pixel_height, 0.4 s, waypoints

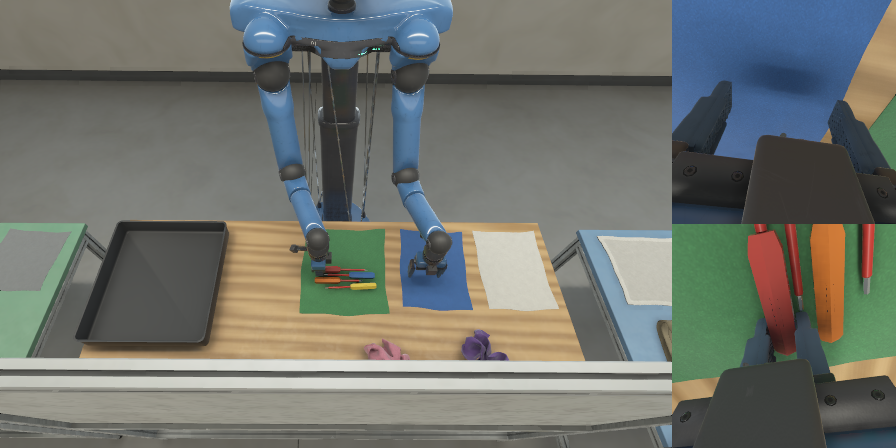R -51 1256 599, 0 100 0, -1 0 -100, 24. L 332 1219 569, 0 100 0, -100 0 0, 94. Base. Camera 1278, 1 84 54, 100 -1 0

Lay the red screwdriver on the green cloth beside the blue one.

R319269014500500500477 L423272059 B500500500
